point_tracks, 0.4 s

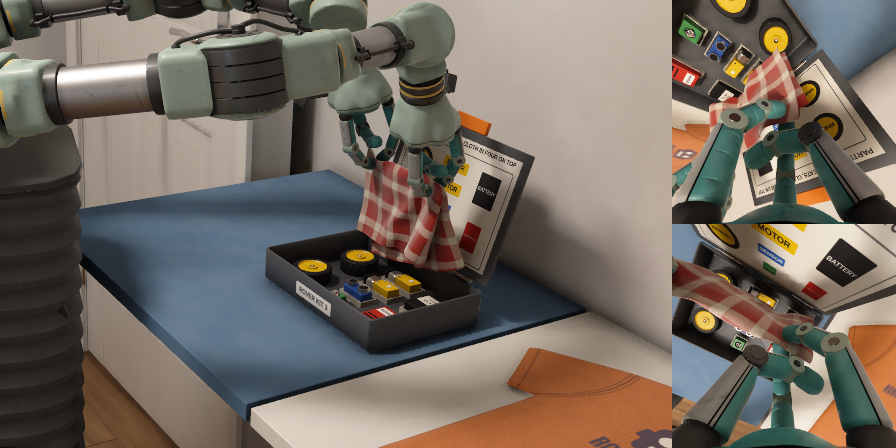R 132 -54 1568, 11 78 61, 57 46 -69, 14, tips 0 28 101, 8 2 144, -8 1 144. L 58 -97 1668, 23 86 46, -33 -37 87, 14, tips 0 -28 102, 8 -1 145, -8 -1 144. Base. Camera 1494, 6 -93 -37
0: (423.3, 112.2, 1.494)
1: (421.5, 179.1, 1.580)
2: (436.6, 189.6, 1.556)
3: (0.000, 0.028, 0.101)
4: (0.008, 0.002, 0.144)
5: (-0.008, 0.001, 0.144)
10: (356.1, 84.0, 1.613)
11: (369.7, 154.1, 1.683)
12: (378.0, 161.5, 1.654)
13: (0.000, -0.028, 0.102)
14: (0.008, -0.001, 0.145)
15: (-0.008, -0.001, 0.144)
base: (0.000, 0.000, 0.000)

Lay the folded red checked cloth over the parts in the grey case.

0: (432.8, 125.3, 1.512)
1: (433.9, 192.5, 1.593)
2: (442.8, 198.8, 1.579)
3: (0.000, 0.028, 0.100)
4: (0.001, 0.000, 0.141)
5: (-0.001, 0.001, 0.142)
10: (365.4, 96.6, 1.631)
11: (380.9, 166.7, 1.695)
12: (385.9, 171.2, 1.678)
13: (0.000, -0.028, 0.100)
14: (0.000, 0.000, 0.141)
15: (-0.001, -0.001, 0.142)
